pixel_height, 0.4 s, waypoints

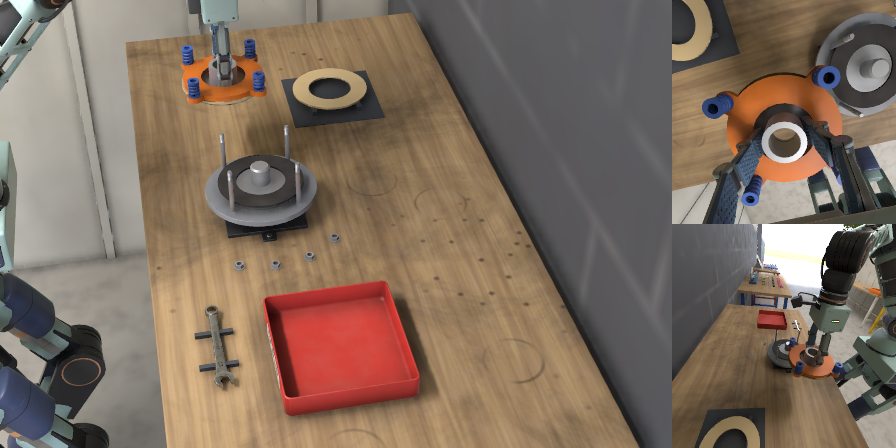R -211 1048 1730, -1 100 0, 20 0 -98, 64. Base. Camera 1231, 0 63 78, 100 1 0

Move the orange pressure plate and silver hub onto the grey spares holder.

R214062173501501500525 B500501500
